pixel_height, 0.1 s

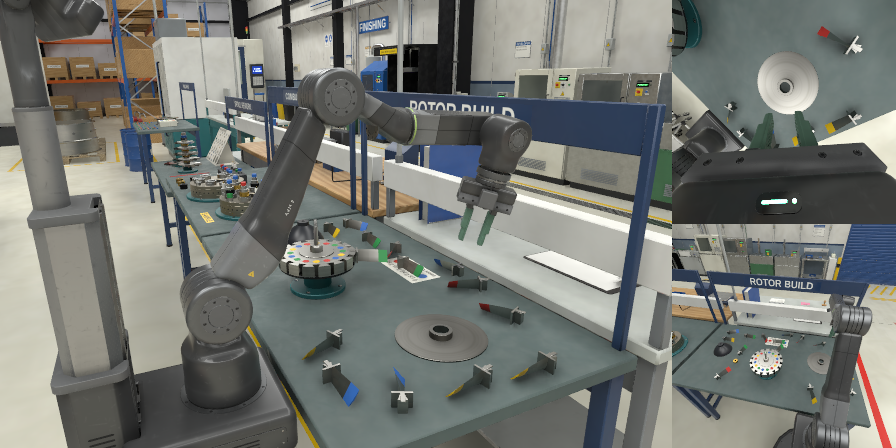R 284 348 1008, -25 97 5, 95 26 -18, 30. Base. Camera 593, -1 29 96, 100 3 0

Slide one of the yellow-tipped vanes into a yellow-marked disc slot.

R494249233499533499500 B500500500
